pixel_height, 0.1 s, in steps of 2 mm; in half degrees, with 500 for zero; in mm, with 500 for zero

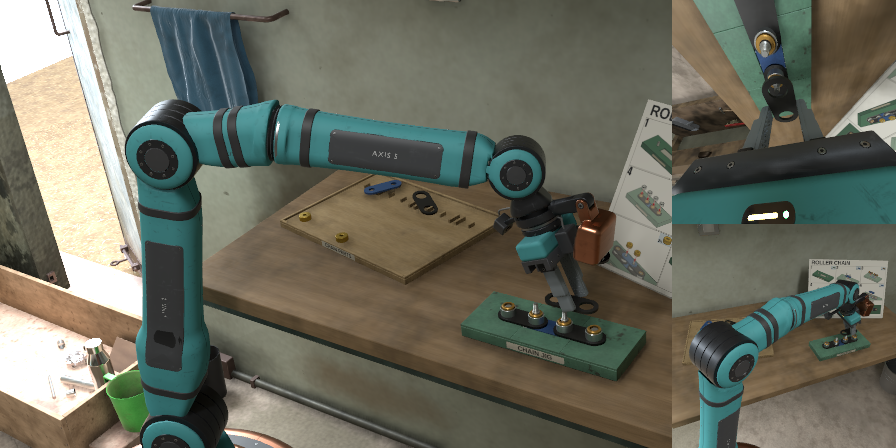R 246 857 1294, 30 93 -23, 60 0 80, 35. Camera 1809, -7 46 88, 99 14 0

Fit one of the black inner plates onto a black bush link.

R580303473499502499490
